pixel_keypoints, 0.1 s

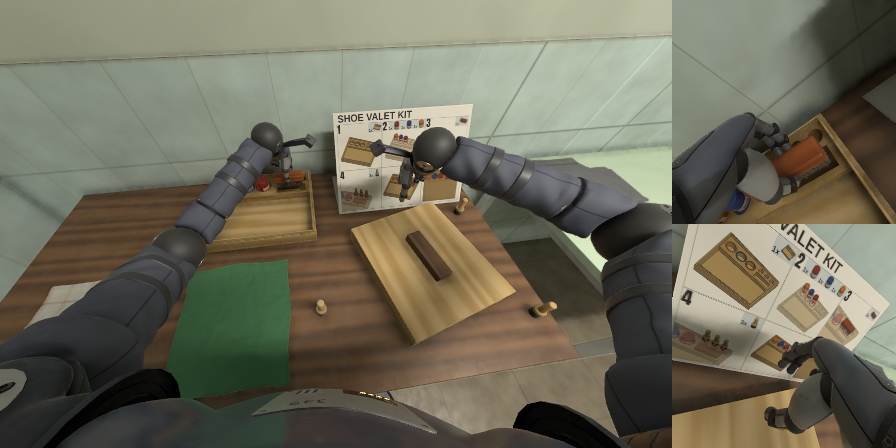R 187 -98 623, 0 62 79, 24 -76 60, 55, tips 15 12 124, 24 82 125, 6 82 125, -10 40 66, -22 39 59. L -163 -168 755, 0 61 79, 13 78 -61, 28, tips 15 -23 124, 24 -66 125, 7 -66 126, -10 -42 56, -22 -42 51. Base. Head 4 52. Camera 584, 0 -62 -79

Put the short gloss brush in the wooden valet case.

R578390500565462495567432503t500500500i500500500m500499500r500500499l500500500 L445380509452432515452422502t502476493i499512496m499513495r500500500l501500500 B500500500
